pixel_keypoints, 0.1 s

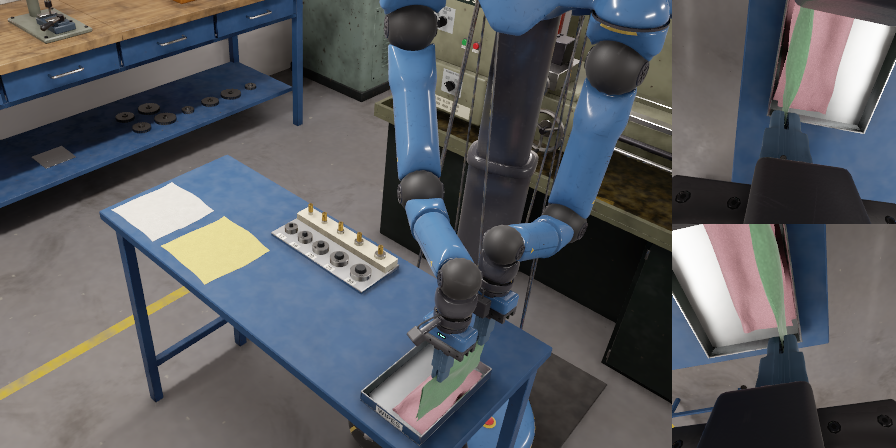R 203 287 1303, -7 85 52, 72 40 -56, 2. L 298 230 1380, -7 86 51, -72 -40 56, 2. Base. Camera 1141, 3 -80 -59

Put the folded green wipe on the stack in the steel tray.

R614654502600721501607728503 L655600501641668501648672503 B500500500
